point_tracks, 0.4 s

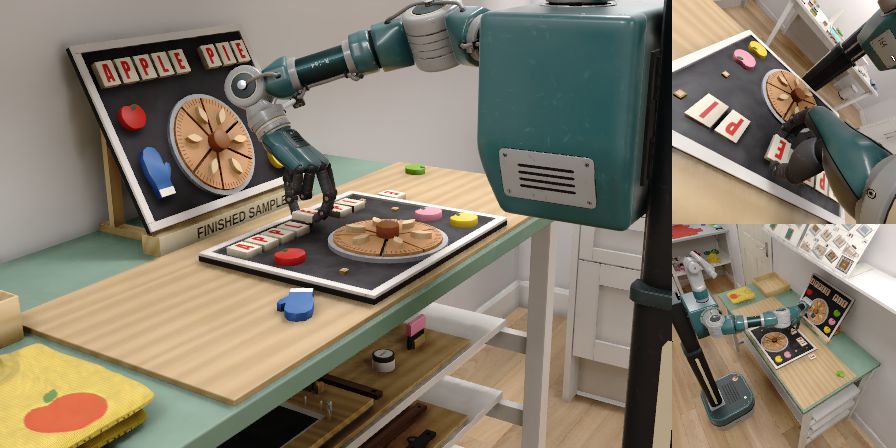R -45 -23 1487, 1 96 27, 82 15 -56, 37, tips 15 19 124, 24 71 125, 6 71 125, -10 42 56, -22 42 51. Base. Camera 480, -2 -95 -30
0: (306.3, 137.6, 1.454)
1: (294.2, 207.0, 1.502)
2: (321.5, 211.8, 1.471)
3: (0.015, 0.019, 0.124)
4: (0.024, 0.071, 0.125)
5: (0.006, 0.071, 0.125)
6: (-0.010, 0.042, 0.056)
7: (-0.022, 0.042, 0.051)
base: (0.000, 0.000, 0.000)

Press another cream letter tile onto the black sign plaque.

0: (305.7, 142.6, 1.457)
1: (297.7, 212.2, 1.501)
2: (317.8, 215.8, 1.478)
3: (0.016, 0.040, 0.119)
4: (0.023, 0.061, 0.122)
5: (0.006, 0.061, 0.121)
6: (-0.010, 0.042, 0.057)
7: (-0.022, 0.042, 0.050)
